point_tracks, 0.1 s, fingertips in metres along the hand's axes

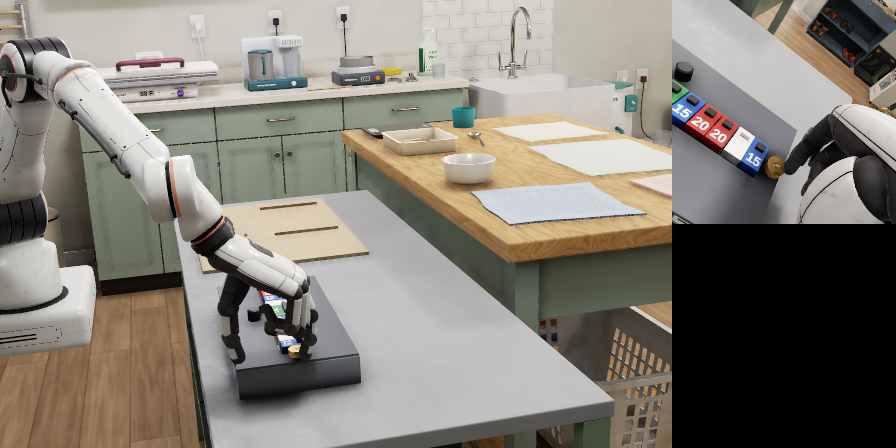R -98 188 1277, 0 96 26, 98 -5 20, 51, tips 22 19 176, 21 120 178, 9 62 105, -14 57 94, -30 55 85. Base. Camera 605, -5 -96 -27
0: (268.2, 272.4, 1.245)
1: (245.9, 350.3, 1.270)
2: (292.9, 346.5, 1.284)
3 thumb: (0.022, 0.019, 0.176)
4 index: (0.021, 0.120, 0.178)
5 middle: (0.009, 0.062, 0.105)
6 ring: (-0.014, 0.057, 0.094)
7 little: (-0.030, 0.055, 0.085)
base: (0.000, 0.000, 0.000)

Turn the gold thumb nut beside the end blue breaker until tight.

0: (257.3, 272.7, 1.247)
1: (236.1, 350.3, 1.272)
2: (281.0, 346.8, 1.286)
4 index: (0.022, 0.113, 0.178)
7 little: (-0.029, 0.055, 0.085)
